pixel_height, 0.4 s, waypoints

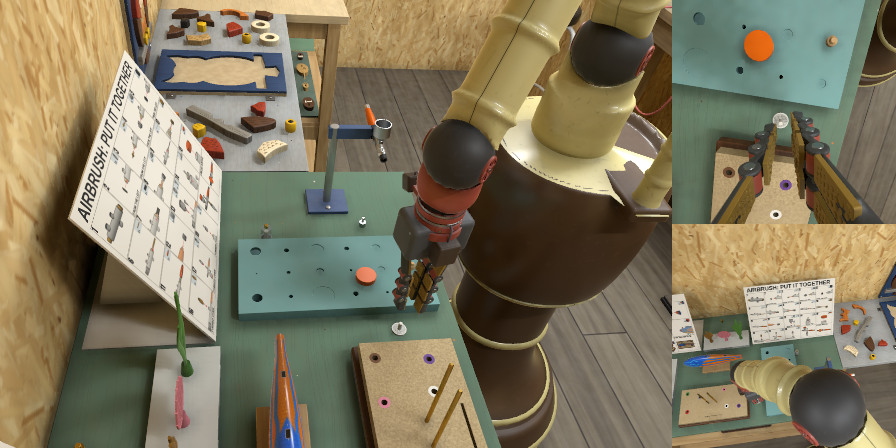R 175 633 527, -1 100 4, 94 0 33, 16. Base. Camera 713, 7 68 73, 100 -10 0

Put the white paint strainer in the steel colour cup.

R403321032495489499500 B500500500
